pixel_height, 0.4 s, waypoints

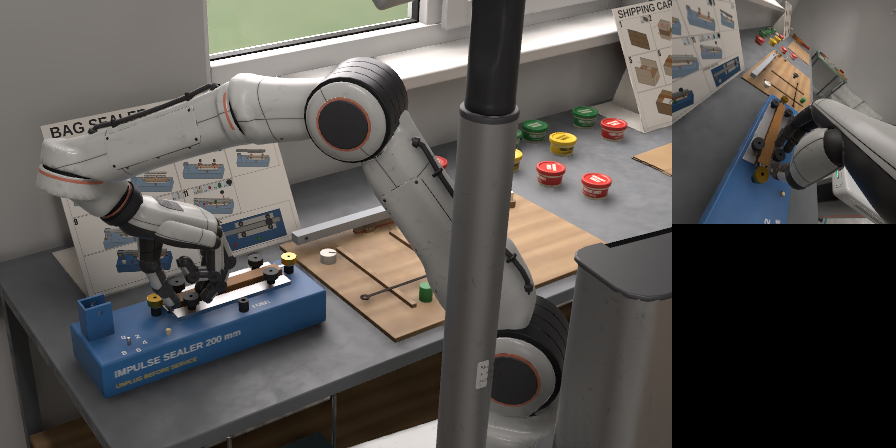R -216 787 1268, 7 100 3, 87 -8 48, 29, tips 21 40 177, 33 90 178, 9 91 178, -14 57 94, -30 55 85. Base. Camera 887, 0 47 88, 100 -1 0

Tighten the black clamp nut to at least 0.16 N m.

R189290102500456501497t500502500i500500501m500499500r500500499l500500500 B500500500
